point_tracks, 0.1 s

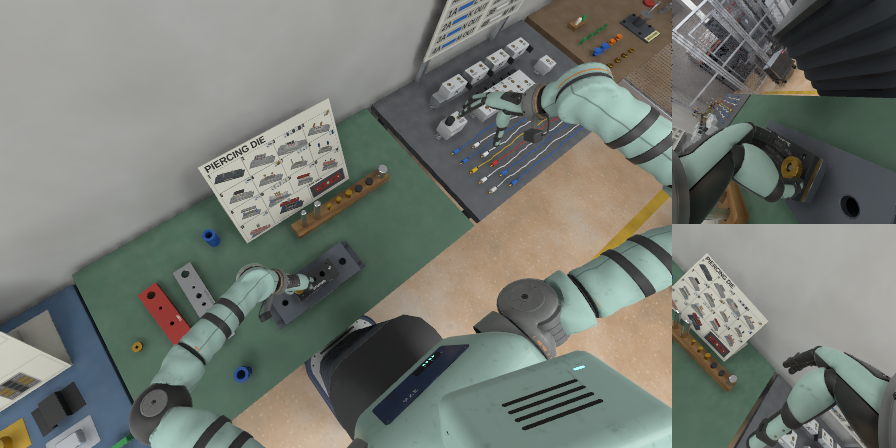R 317 -213 689, -8 36 93, -61 -76 24, 81, tips 13 -10 103, 20 89 104, 5 90 105. L -106 186 898, -9 36 93, -95 24 -19, 25, tips 12 -21 104, 20 -59 105, 5 -58 105. Base. Camera 1844, 8 -36 -93
0: (512.4, 84.0, 0.577)
1: (495.8, 141.9, 0.677)
2: (463.1, 110.6, 0.701)
3: (0.013, -0.010, 0.103)
4: (0.020, 0.089, 0.104)
5: (0.005, 0.090, 0.105)
10: (297.1, 279.6, 0.786)
11: (290.3, 289.9, 0.894)
12: (305.5, 285.6, 0.902)
13: (0.012, -0.021, 0.104)
14: (0.020, -0.059, 0.105)
15: (0.005, -0.058, 0.105)
base: (0.000, 0.000, 0.000)

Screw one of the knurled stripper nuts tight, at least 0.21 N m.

0: (512.3, 84.1, 0.578)
1: (495.8, 142.0, 0.677)
2: (463.1, 110.7, 0.701)
10: (297.2, 280.0, 0.786)
11: (291.2, 290.1, 0.893)
12: (305.4, 285.6, 0.901)
13: (0.012, -0.024, 0.104)
